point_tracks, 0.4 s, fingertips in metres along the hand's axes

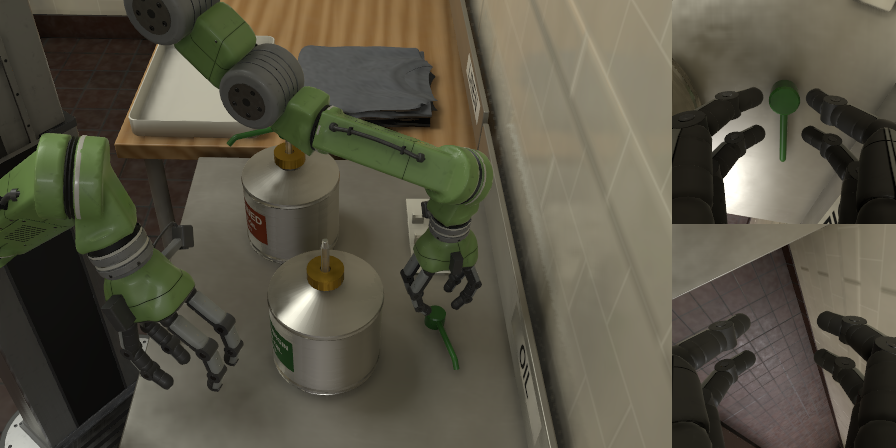R -155 158 793, 36 80 47, 85 -8 -51, 54, tips 18 -35 146, 18 35 146, -18 35 146, -18 -35 146. L 164 117 1155, -1 73 69, 97 -16 18, 34, tips 19 25 147, 18 -25 146, -18 -25 146, -18 25 147. Base. Camera 938, 0 -73 -68
0: (141.8, 283.0, 0.736)
1: (170.7, 365.1, 0.812)
2: (221.0, 366.3, 0.774)
3 thumb: (0.018, -0.035, 0.146)
4 index: (0.018, 0.035, 0.146)
5 middle: (-0.018, 0.035, 0.146)
6 ring: (-0.018, -0.035, 0.146)
10: (445.5, 242.8, 1.073)
11: (452.8, 292.7, 1.160)
12: (420.8, 298.6, 1.150)
13 thumb: (0.019, 0.025, 0.147)
14 index: (0.018, -0.025, 0.146)
15 middle: (-0.018, -0.025, 0.146)
16 ring: (-0.018, 0.025, 0.147)
base: (0.000, 0.000, 0.000)

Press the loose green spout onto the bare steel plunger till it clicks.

0: (141.9, 283.1, 0.736)
1: (170.9, 365.2, 0.812)
2: (221.0, 366.4, 0.774)
6 ring: (-0.018, -0.034, 0.147)
10: (442.8, 257.7, 1.095)
11: (450.6, 305.7, 1.182)
12: (419.3, 311.6, 1.172)
14 index: (0.018, -0.024, 0.147)
